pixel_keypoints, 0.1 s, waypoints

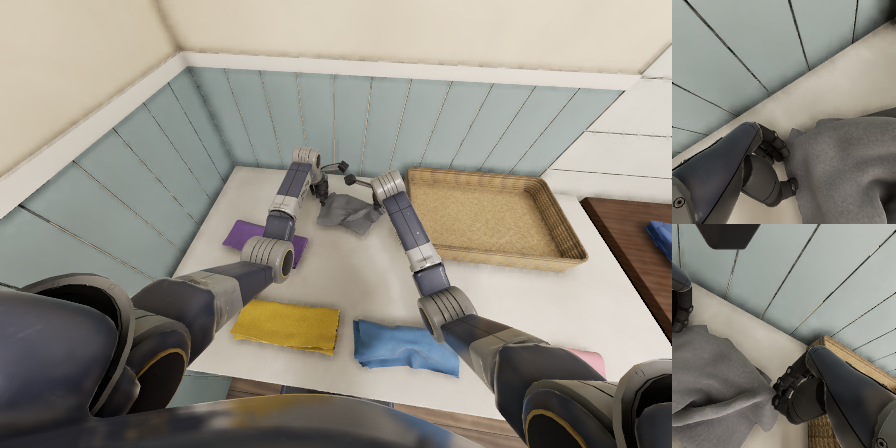R 143 -67 770, -2 55 83, 33 -78 53, 0, tips 16 33 124, 23 48 125, 5 48 125, -12 47 122, -28 49 109. L -46 -93 845, 7 77 63, -6 64 -77, 31, tips 15 -23 124, 21 -69 125, 4 -70 125, -12 -71 122, -28 -73 109. Base. Head 8 55. Camera 662, 0 -57 -82

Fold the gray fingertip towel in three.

R547431503540470506540466499t500515495i498492497m500497498r500500500l500500500 L483418504485468499488455509t500500500i500493501m500499500r500500500l500500500 B500500500 E500496
